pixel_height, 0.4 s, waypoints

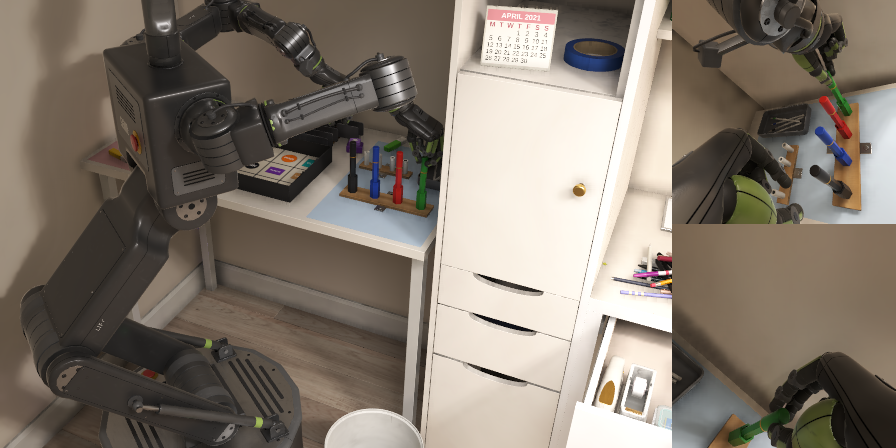R 201 866 1594, 0 100 1, 95 0 -31, 6, tips 15 36 123, 24 58 125, 6 56 125, -10 40 60, -21 40 54. L 4 813 1694, 0 100 -1, -99 0 -17, 8, tips 15 -30 125, 15 -64 126, 6 -43 74, -10 -40 66, -22 -40 59. Base. Camera 1006, 0 55 84, 100 0 0

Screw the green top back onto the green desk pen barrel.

R424158140499611500494t503515495i499493498m500493497r500501497l500501497 L338119193500499500501t500500500i500500500m500500500r500500500l500500500 B499500500
